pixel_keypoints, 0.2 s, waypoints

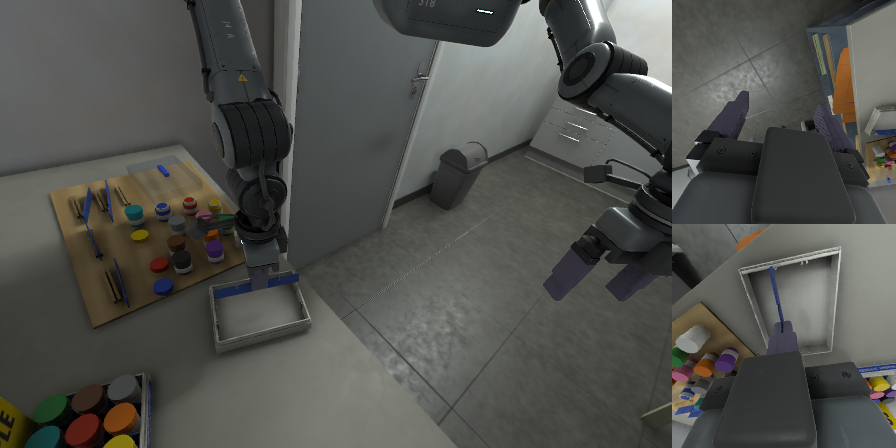R -142 105 571, -14 76 64, 37 64 -68, 1. L 352 89 432, -14 76 63, -99 -5 -16, 94. Base. Camera 527, 14 -76 -63

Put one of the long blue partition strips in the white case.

R421517511422583506423592513 L817496501713593501783595501 B500500500
